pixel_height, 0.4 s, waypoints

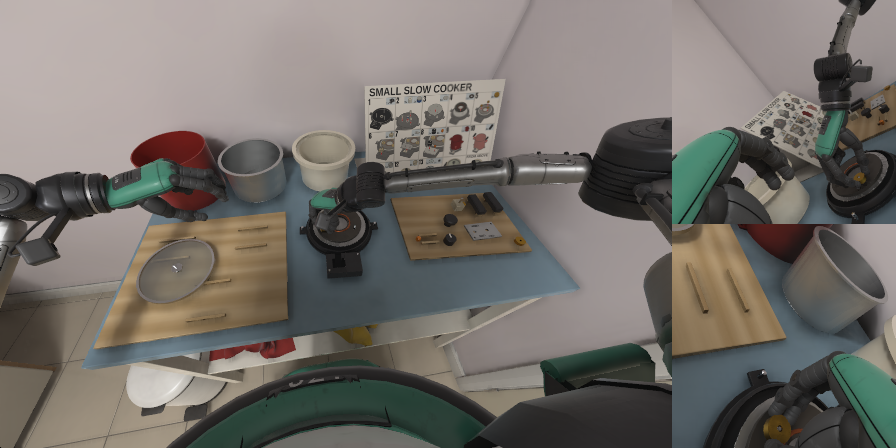R -24 461 353, 0 100 -1, -73 0 68, 17, tips 14 31 124, 23 63 126, 7 64 125, -10 43 56, -22 41 51. L -235 314 290, 51 81 28, -72 58 -38, 46, tips 15 -16 125, 24 -77 125, 6 -77 125, -10 -40 66, -21 -39 60. Base. Head -9 48. Camera 512, 1 79 62, 100 -1 0

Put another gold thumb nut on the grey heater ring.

R324226049501599499485t503513496i498490497m500493497r500500500l500500500 L209204197t500500500i500501500m500501500r500500500l500500500 B500500500
